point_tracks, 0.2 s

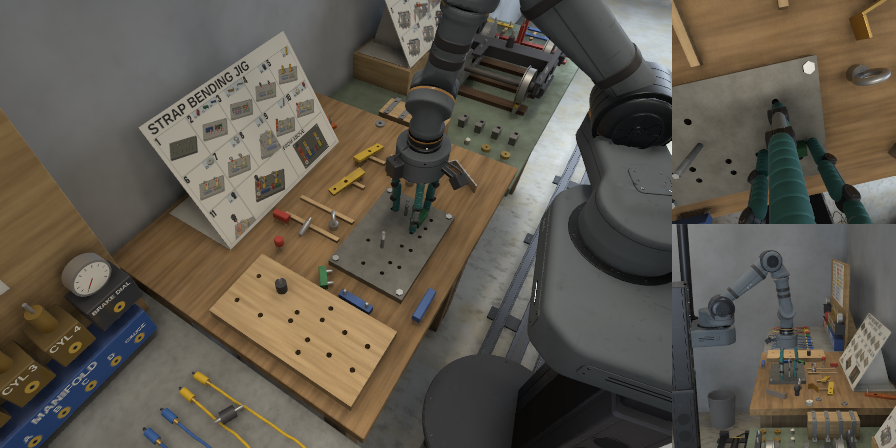R 167 -25 935, 3 63 77, 5 -77 63, 62. Base. Camera 741, -2 -63 -77
0: (417.8, 172.1, 0.842)
1: (412.2, 226.2, 0.909)
2: (410.0, 198.0, 0.961)
base: (0.000, 0.000, 0.000)

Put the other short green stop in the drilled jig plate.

0: (418.8, 168.0, 0.833)
1: (413.2, 224.2, 0.898)
2: (410.7, 193.5, 0.954)
